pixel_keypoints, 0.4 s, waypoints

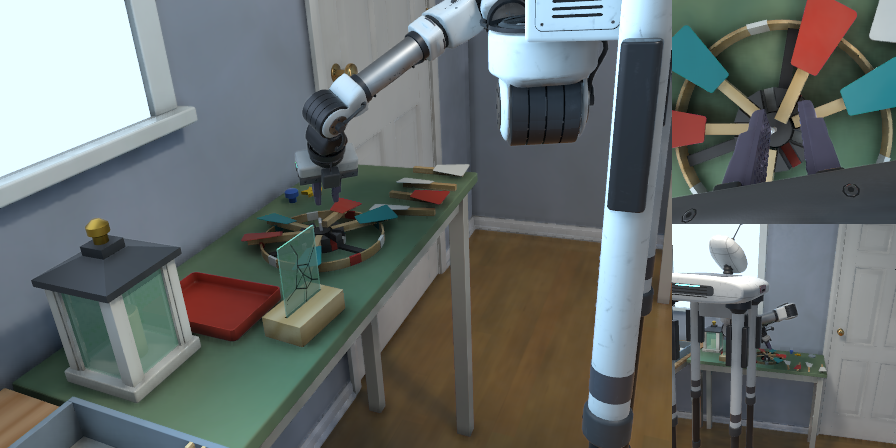R -19 -55 1284, -1 60 80, 97 -18 15, 24. Base. Camera 565, -11 -91 -40

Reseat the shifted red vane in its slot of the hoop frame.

R471416490475463504496462491 B500500500
